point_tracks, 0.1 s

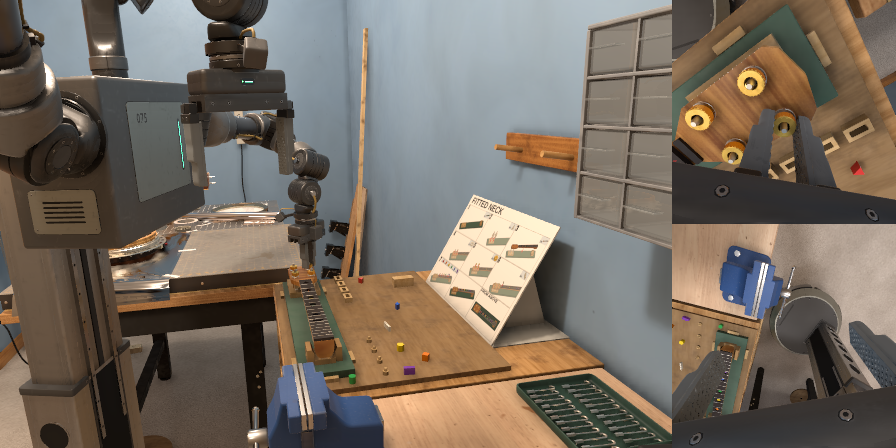R -115 -68 619, 4 97 23, -78 18 -60, 110. L -79 113 1414, 4 97 24, 60 -21 77, 19. Base. Camera 1417, -4 -97 -23
0: (235.9, 70.2, 0.590)
1: (287.5, 164.0, 0.657)
2: (195.3, 175.5, 0.580)
10: (305.3, 221.6, 1.386)
11: (311.9, 260.1, 1.429)
12: (303.4, 263.8, 1.399)
base: (0.000, 0.000, 0.000)

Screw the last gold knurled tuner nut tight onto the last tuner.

0: (235.6, 70.3, 0.590)
1: (287.3, 164.0, 0.657)
2: (195.0, 175.6, 0.580)
10: (305.3, 221.7, 1.386)
11: (310.9, 261.4, 1.418)
12: (304.5, 262.6, 1.410)
